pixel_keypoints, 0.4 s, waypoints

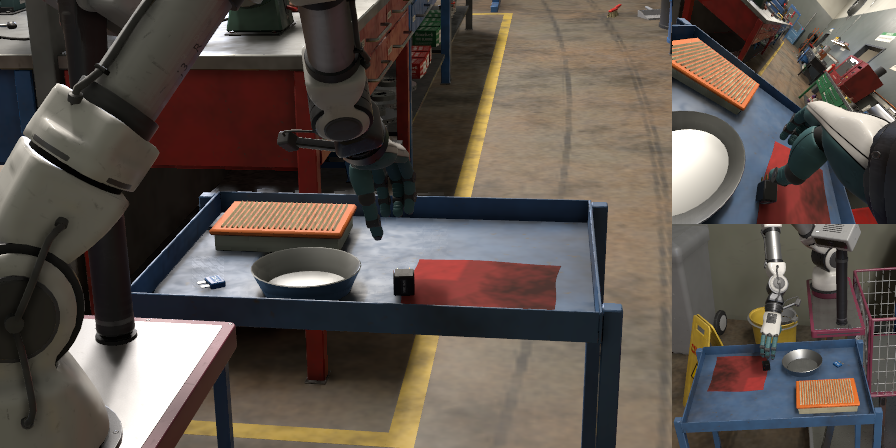R 63 -8 1501, 18 89 41, 31 -45 84, 49, tips 15 15 125, 21 79 126, 4 79 125, -12 79 122. Camera 576, -3 -95 -32

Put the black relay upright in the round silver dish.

R526384482555516494546475494t500500500i500500500m500499500r500500500
